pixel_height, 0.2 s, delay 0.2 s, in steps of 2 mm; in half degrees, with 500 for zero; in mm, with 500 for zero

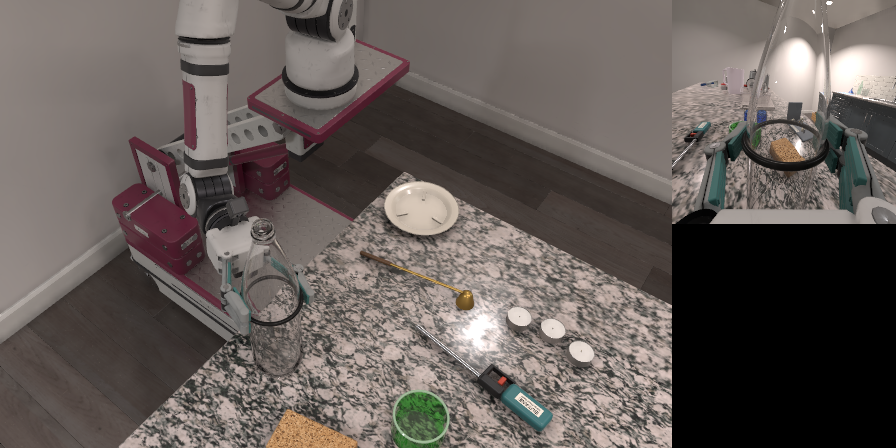R -79 685 483, 50 0 -87, -86 -11 -50, 82. Camera 1752, 0 74 68, 100 0 0

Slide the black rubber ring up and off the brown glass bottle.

R275303535503500494488
